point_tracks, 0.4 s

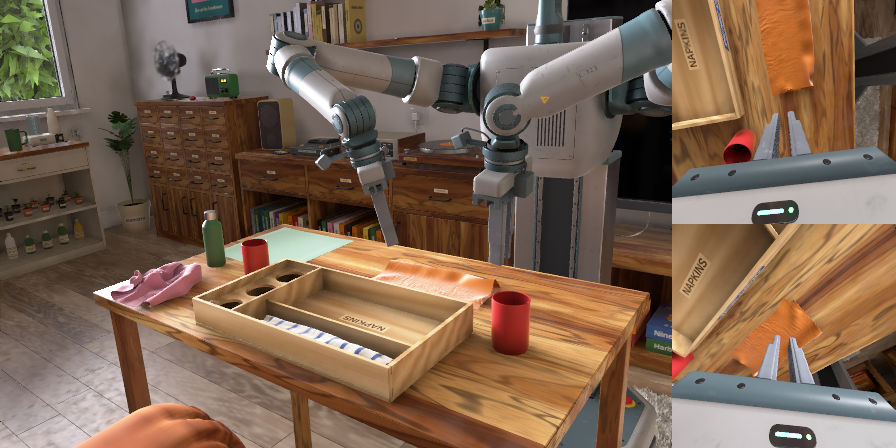R 113 28 1162, 30 91 27, 1 -29 96, 16. L 287 53 985, 9 89 45, 62 -40 67, 16. Base. Camera 460, -6 -96 -28
0: (373.3, 182.6, 1.130)
1: (390.6, 239.4, 1.145)
2: (389.1, 234.1, 1.180)
10: (502.0, 190.6, 0.931)
11: (503.1, 248.7, 0.997)
12: (494.4, 257.6, 0.973)
base: (0.000, 0.000, 0.000)

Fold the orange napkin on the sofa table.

0: (391.9, 184.1, 1.122)
1: (406.8, 241.8, 1.139)
2: (399.9, 237.7, 1.172)
10: (512.6, 181.8, 0.929)
11: (509.7, 242.2, 0.993)
12: (501.1, 250.0, 0.968)
